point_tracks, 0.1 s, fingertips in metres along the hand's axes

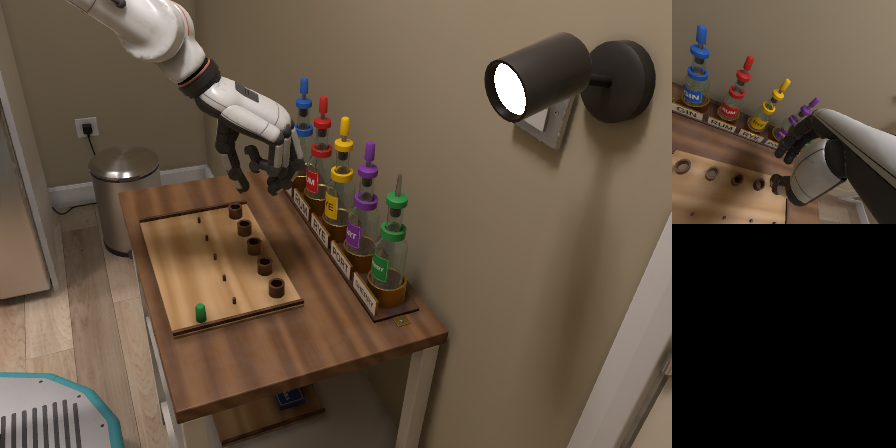R -130 -71 994, -5 82 56, 99 -4 15, 29, tips 21 41 176, 34 91 178, 9 91 177, -14 57 94, -30 56 84. Base. Camera 690, 5 -83 -56
0: (255.5, 113.8, 0.926)
1: (242.6, 180.9, 0.990)
2: (271.9, 179.9, 0.997)
3 thumb: (0.021, 0.041, 0.176)
4 index: (0.034, 0.091, 0.178)
5 middle: (0.009, 0.091, 0.177)
6 ring: (-0.014, 0.057, 0.094)
7 little: (-0.030, 0.056, 0.084)
base: (0.000, 0.000, 0.000)

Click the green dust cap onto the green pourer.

0: (247.2, 125.5, 0.916)
1: (234.8, 192.9, 0.979)
2: (264.3, 191.1, 0.989)
6 ring: (-0.014, 0.057, 0.093)
